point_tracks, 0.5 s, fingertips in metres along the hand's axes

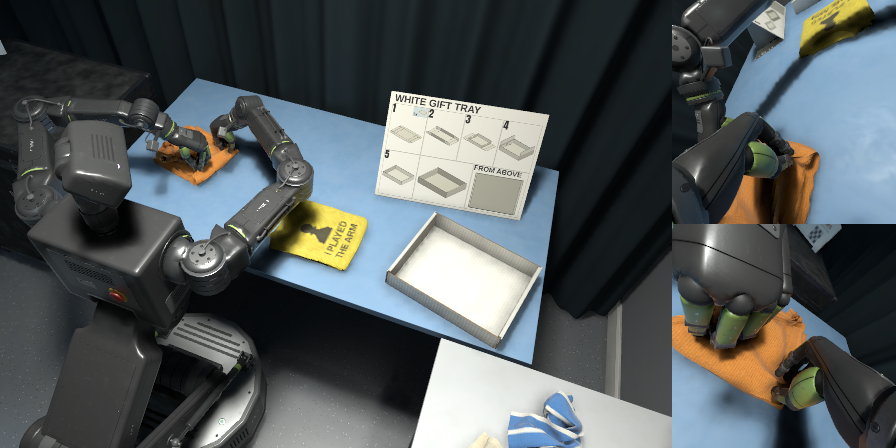R -349 -243 1566, -5 61 79, -85 -44 28, 14, tips 15 28 125, 21 57 127, 4 58 126, -13 54 122, -27 57 110. L -407 -171 1474, -2 63 78, -98 13 -13, 0, tips 14 -39 125, 21 -50 126, 4 -50 125, -13 -47 122, -27 -49 110. Base. Camera 1892, 1 -63 -78
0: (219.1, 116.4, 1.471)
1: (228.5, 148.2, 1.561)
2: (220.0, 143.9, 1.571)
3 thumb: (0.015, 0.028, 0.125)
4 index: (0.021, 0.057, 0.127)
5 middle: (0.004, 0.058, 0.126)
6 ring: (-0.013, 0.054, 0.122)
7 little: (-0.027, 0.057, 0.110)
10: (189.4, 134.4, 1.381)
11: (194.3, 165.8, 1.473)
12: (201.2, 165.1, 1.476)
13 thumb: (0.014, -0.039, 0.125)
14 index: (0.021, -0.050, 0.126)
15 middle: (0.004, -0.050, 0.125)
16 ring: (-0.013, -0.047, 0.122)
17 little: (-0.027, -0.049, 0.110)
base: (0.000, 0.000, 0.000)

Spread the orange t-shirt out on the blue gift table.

0: (218.4, 117.1, 1.475)
1: (226.0, 148.0, 1.567)
2: (221.0, 145.5, 1.573)
3 thumb: (0.015, 0.030, 0.124)
4 index: (0.021, 0.047, 0.124)
5 middle: (0.004, 0.047, 0.126)
6 ring: (-0.013, 0.046, 0.122)
7 little: (-0.027, 0.049, 0.109)
10: (189.4, 134.4, 1.382)
11: (194.4, 165.8, 1.473)
12: (201.2, 165.1, 1.476)
13 thumb: (0.020, -0.077, 0.104)
14 index: (0.019, -0.028, 0.115)
15 middle: (0.005, -0.041, 0.120)
16 ring: (-0.013, -0.048, 0.122)
17 little: (-0.027, -0.050, 0.109)
